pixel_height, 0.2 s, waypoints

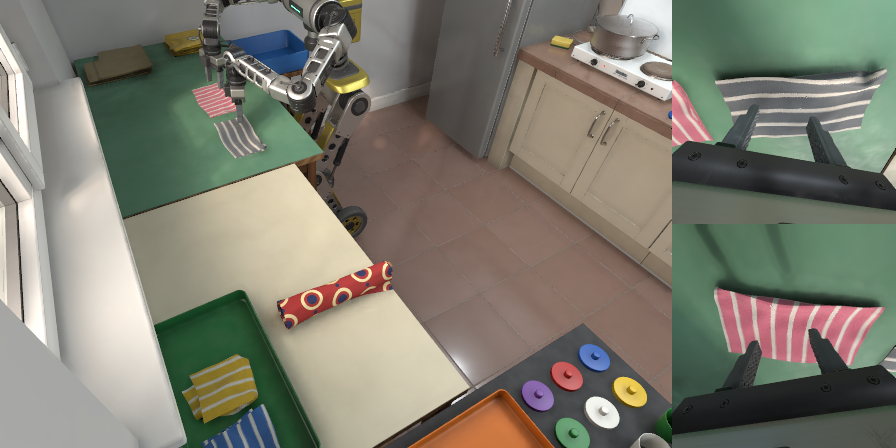R -489 849 1628, -12 99 -1, 75 8 -66, 62. L -349 849 1379, -7 99 -9, 20 -8 -98, 62. Base. Camera 919, 0 72 70, 100 0 0

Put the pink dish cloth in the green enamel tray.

R214083067500518493503 L239117067506483497502 B500500500
